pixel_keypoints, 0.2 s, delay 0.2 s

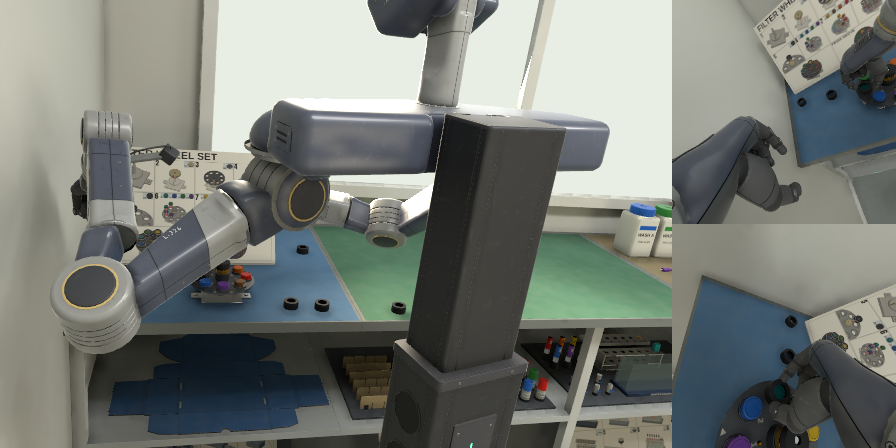R -309 101 1305, -11 94 32, -95 -20 25, 15, tips 14 25 124, 16 66 125, 7 45 63, -10 43 56, -22 41 51. L -410 20 1042, -12 94 31, 47 33 -82, 26, tips 15 -18 125, 15 -75 125, 7 -43 74, -10 -40 66, -22 -39 60. Base. Camera 613, 11 -94 -32

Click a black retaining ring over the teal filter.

R365493501367569502359567499t506536485i505465484m500501499r500500500l501500500 L272418500t500500500i500501500m500500500r500500500l500500499 B500500500
